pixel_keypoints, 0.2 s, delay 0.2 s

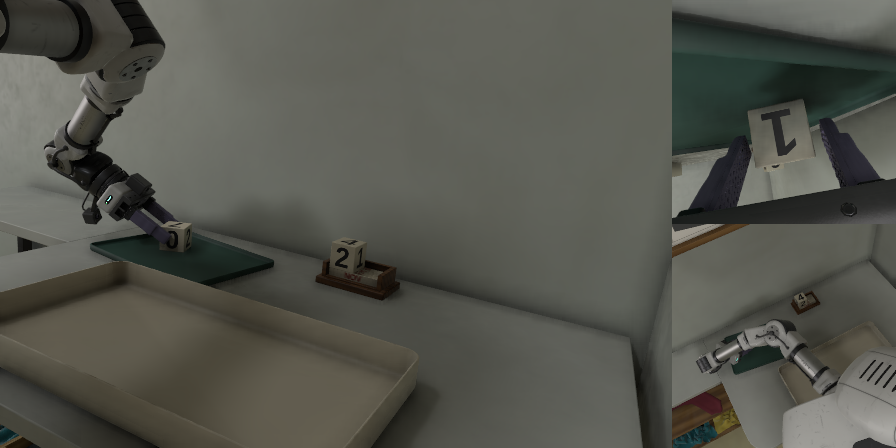R -307 13 962, 76 64 12, 3 -23 97, 61. Base. Camera 299, 10 -97 -23

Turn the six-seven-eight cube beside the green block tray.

R283448500330516513340505487 B500500500
